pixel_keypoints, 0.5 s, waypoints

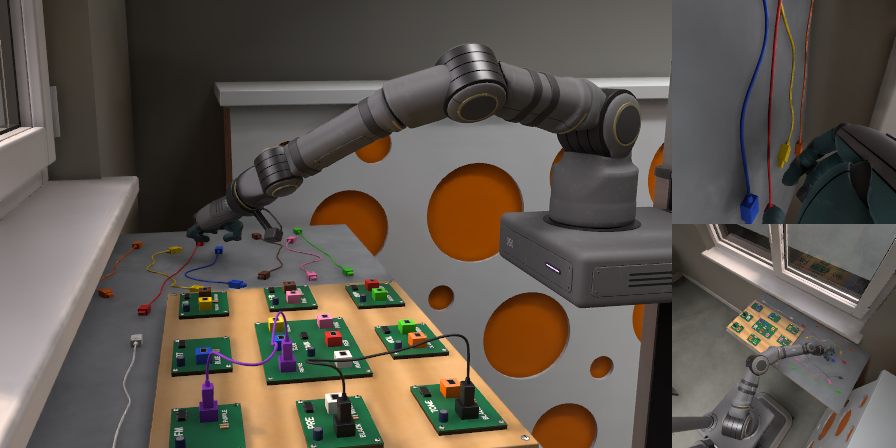R -204 28 1284, -6 50 86, -100 2 -9, 12, tips 14 22 90, 14 57 91, 6 37 62. Base. Camera 1133, -1 -98 -22

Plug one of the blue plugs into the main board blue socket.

R377488523391541521376541522t500500500i500499500m500500499 B500500500
